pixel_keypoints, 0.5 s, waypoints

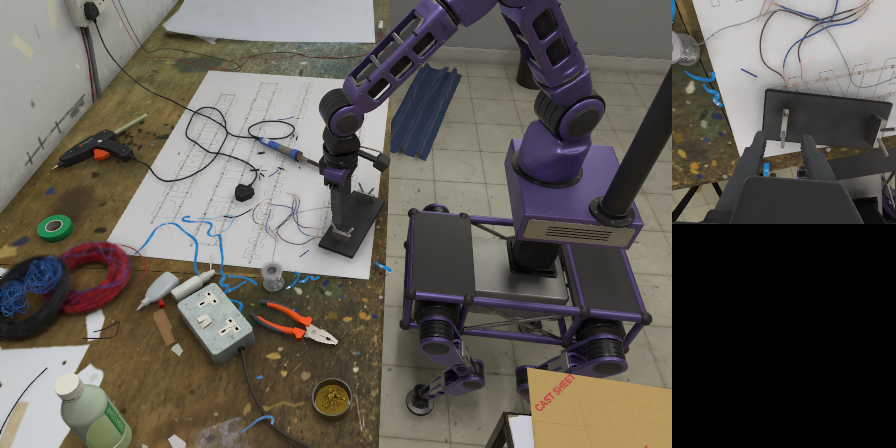R 11 -27 1075, 1 70 72, 40 -66 64, 36. Camera 860, 0 -70 -72

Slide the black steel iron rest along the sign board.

R505426519499502518509477518
